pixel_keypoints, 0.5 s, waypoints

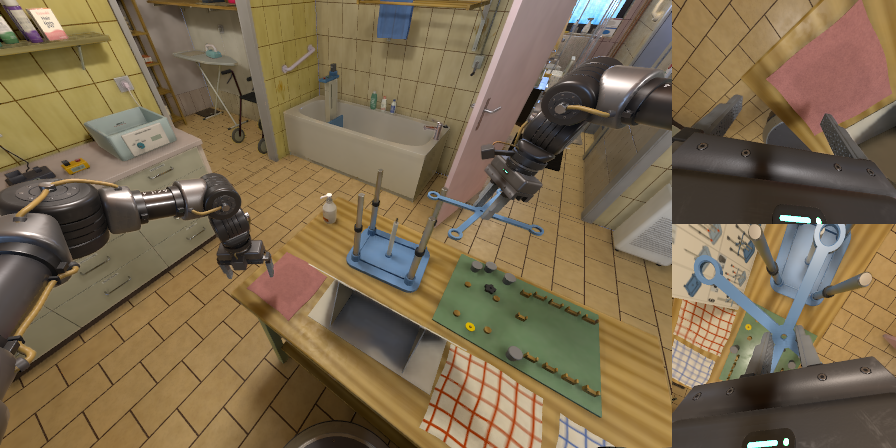R 364 -36 617, -25 70 67, -8 -71 70, 31. L -251 145 736, 0 71 70, 100 -3 3, 110. Base. Camera 729, 0 -71 -71

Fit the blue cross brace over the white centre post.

R640365478607436501607423488 L403533500 B501500500
